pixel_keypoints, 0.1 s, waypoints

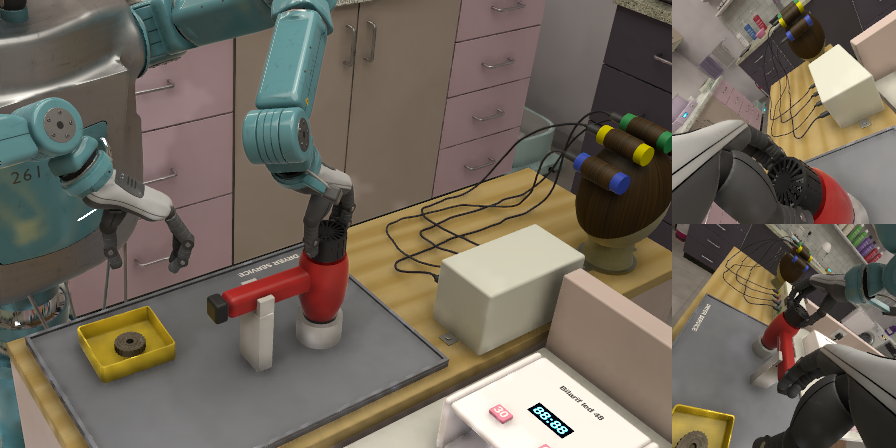R -250 46 1132, -7 84 54, 99 -1 15, 59, tips 15 10 124, 21 84 126, 4 84 125. L -14 19 1212, -6 84 54, -53 43 -73, 49, tips 15 -14 124, 21 -79 125, 4 -78 125. Base. Camera 855, 7 -84 -54

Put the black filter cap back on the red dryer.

R305432500277552500342550500t500499500i500500500m500499500 L495407501471521517508518484t504460488i499528493m500514496 B500500500
